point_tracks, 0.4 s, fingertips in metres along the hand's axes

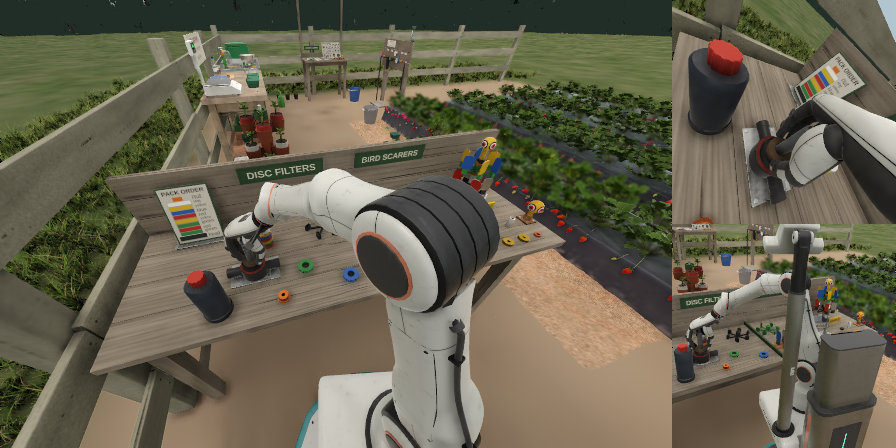R -284 110 743, -3 73 68, -93 -27 25, 44, tips 22 35 176, 34 100 178, 9 101 177, -14 59 80, -31 59 73. Base. Camera 670, 0 -74 -68
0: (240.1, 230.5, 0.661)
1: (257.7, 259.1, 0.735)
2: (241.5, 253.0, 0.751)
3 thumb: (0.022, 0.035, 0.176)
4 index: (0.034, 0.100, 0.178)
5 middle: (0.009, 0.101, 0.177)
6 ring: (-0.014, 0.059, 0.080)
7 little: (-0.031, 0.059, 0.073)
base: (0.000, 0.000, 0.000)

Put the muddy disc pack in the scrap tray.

0: (237.3, 224.1, 0.643)
1: (253.6, 253.5, 0.718)
2: (241.4, 248.2, 0.733)
3 thumb: (0.025, 0.071, 0.164)
4 index: (0.031, 0.079, 0.172)
5 middle: (0.008, 0.083, 0.171)
6 ring: (-0.014, 0.061, 0.079)
7 little: (-0.030, 0.059, 0.072)
